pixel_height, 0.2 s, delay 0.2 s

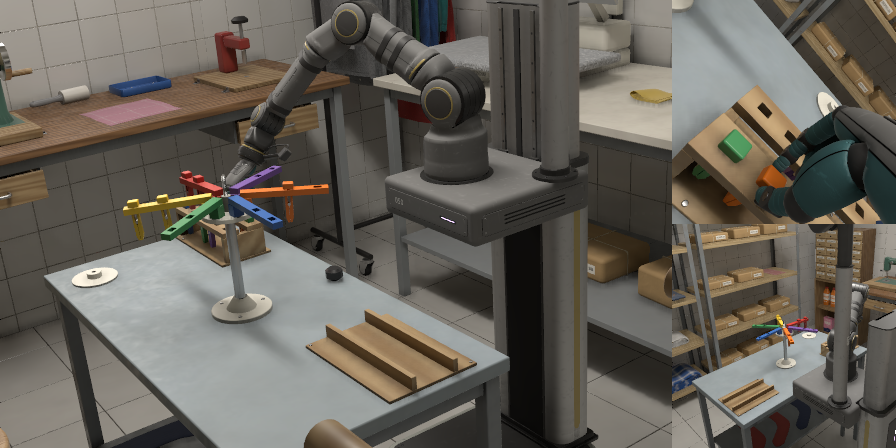R -280 686 1956, 0 100 0, -83 0 -56, 7, tips 13 26 105, 13 55 105, 5 36 62. Base. Camera 775, -3 35 94, 100 9 0

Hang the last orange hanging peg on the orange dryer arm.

R240211089500500500493t501508498i500493498m500500498 B500500500
